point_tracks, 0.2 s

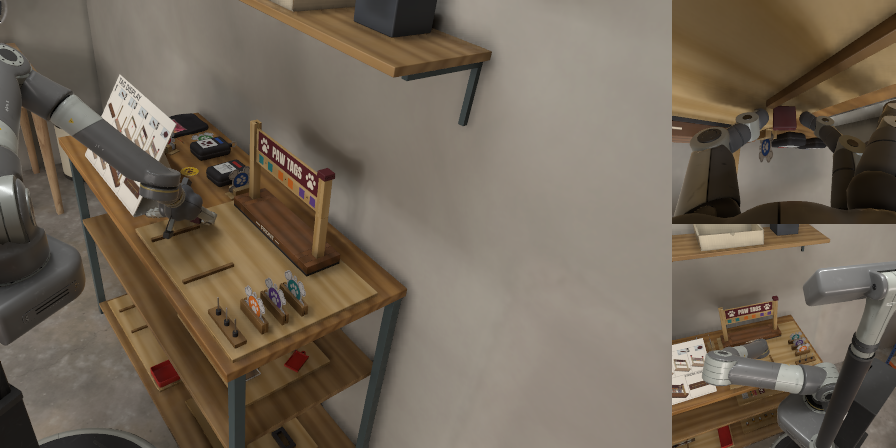R -403 -21 1551, 4 27 96, -96 -27 12, 42, tips 0 -33 176, 30 125 157, 0 32 178, -30 124 157. Base. Camera 937, 10 -82 -57
0: (180.2, 202.8, 1.436)
1: (203.7, 218.6, 1.548)
2: (183.6, 212.9, 1.555)
3: (0.000, -0.033, 0.176)
4: (0.030, 0.125, 0.157)
5: (0.000, 0.032, 0.178)
6: (-0.030, 0.124, 0.157)
base: (0.000, 0.000, 0.000)

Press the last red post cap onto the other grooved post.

0: (180.3, 202.9, 1.437)
1: (202.2, 218.2, 1.549)
2: (185.0, 213.3, 1.555)
3: (0.000, -0.029, 0.176)
5: (0.000, 0.027, 0.178)
